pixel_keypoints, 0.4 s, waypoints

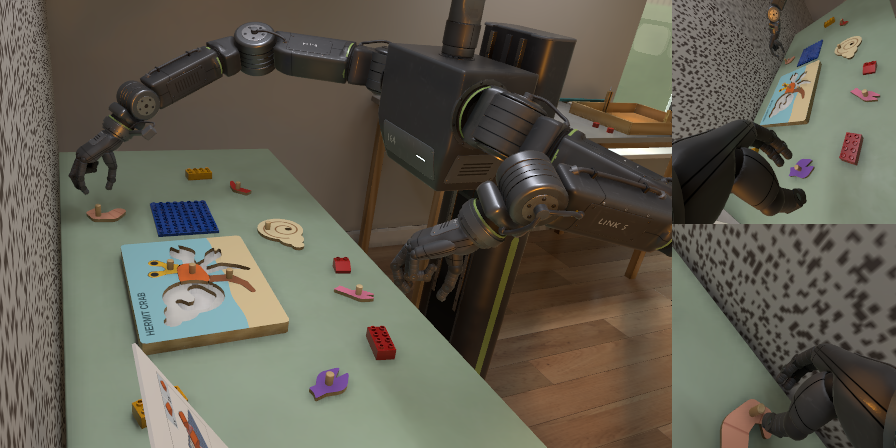R -503 -79 1189, -13 90 42, -78 17 -60, 35, tips 13 16 104, 20 63 105, 6 63 105, -8 34 55, -18 33 50. L 121 87 773, -12 90 43, 93 25 -27, 35, tips 13 -16 105, 20 -63 105, 5 -63 105, -8 -34 55, -18 -33 49. Base. Camera 573, 12 -90 -42

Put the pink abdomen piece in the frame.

R259384515272462510253465518t500509500i500490500m500491500r500500500l500500499 L604475500604601501570586499t500500500i500500500m500501500r500500500l500500500
